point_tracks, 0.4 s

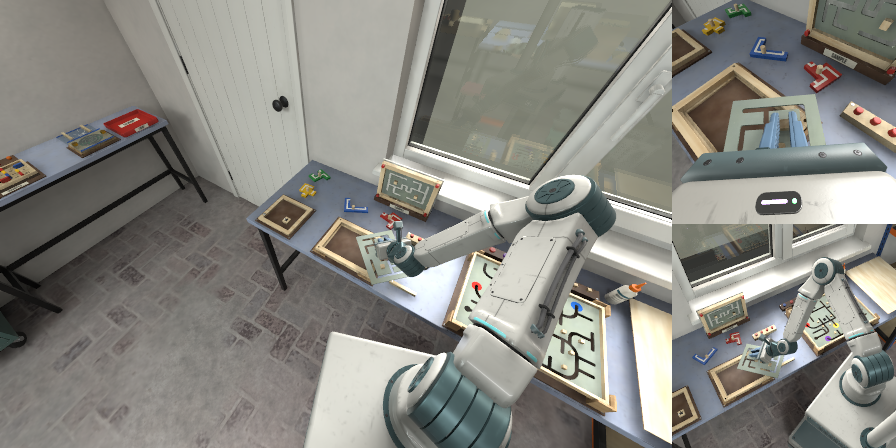R 173 62 915, -15 -19 97, 98 -18 12, 13. Base. Camera 826, 0 -63 -78
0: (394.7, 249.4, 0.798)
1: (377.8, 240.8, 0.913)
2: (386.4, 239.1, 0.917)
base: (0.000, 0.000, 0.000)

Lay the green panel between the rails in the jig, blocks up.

0: (385.4, 240.5, 0.818)
1: (365.4, 235.7, 0.926)
2: (369.9, 233.4, 0.932)
